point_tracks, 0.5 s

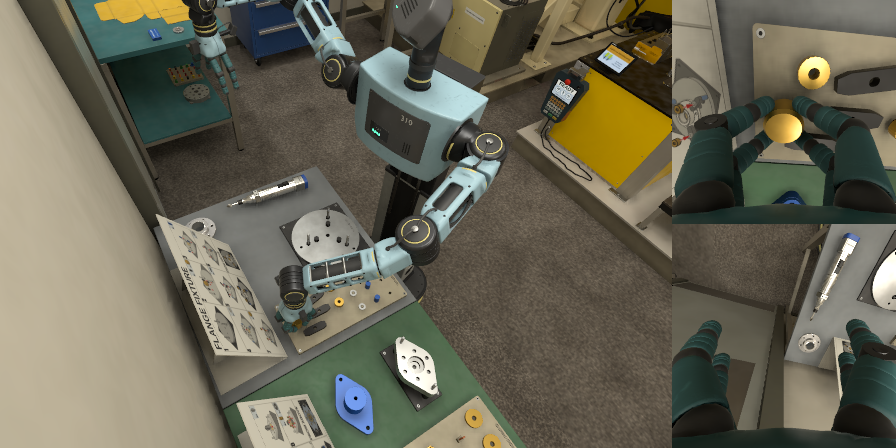R -345 -424 1133, -5 59 81, 72 58 -38, 112, tips 19 -66 131, 19 66 131, -19 66 131, -19 -66 131. L -111 270 1100, -5 59 81, 82 -44 37, 15, tips 19 15 130, 19 -16 130, -19 -16 130, -19 16 130. Base. Camera 1079, 5 -59 -81
0: (206.5, 35.8, 1.036)
1: (202.0, 66.5, 1.157)
2: (229.8, 86.4, 1.108)
3: (0.019, -0.066, 0.131)
4: (0.019, 0.066, 0.131)
5: (-0.019, 0.066, 0.131)
6: (-0.019, -0.066, 0.131)
10: (293.9, 301.0, 1.003)
11: (300.7, 316.0, 1.107)
12: (289.9, 322.6, 1.094)
13: (0.019, 0.015, 0.130)
14: (0.019, -0.016, 0.130)
15: (-0.019, -0.016, 0.130)
16: (-0.019, 0.016, 0.130)
base: (0.000, 0.000, 0.000)

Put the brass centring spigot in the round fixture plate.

0: (206.8, 35.7, 1.036)
1: (202.1, 66.4, 1.158)
2: (229.9, 86.3, 1.108)
10: (299.2, 267.8, 0.959)
11: (303.1, 287.3, 1.061)
12: (297.9, 292.5, 1.051)
13: (0.018, 0.004, 0.125)
14: (0.019, 0.004, 0.121)
15: (-0.019, 0.004, 0.121)
16: (-0.019, -0.004, 0.120)
